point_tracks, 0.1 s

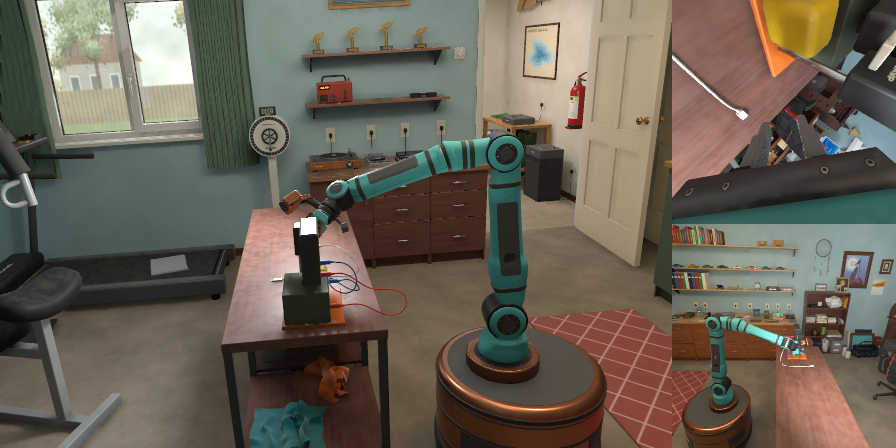R -115 72 1744, -58 75 -31, 6 -35 -94, 36. Base. Camera 734, -5 -95 -31
0: (321.6, 217.7, 1.782)
1: (299.9, 247.7, 1.770)
2: (299.8, 242.4, 1.718)
base: (0.000, 0.000, 0.000)

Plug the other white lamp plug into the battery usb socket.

0: (317.6, 219.7, 1.776)
1: (293.9, 247.6, 1.785)
2: (294.0, 246.2, 1.730)
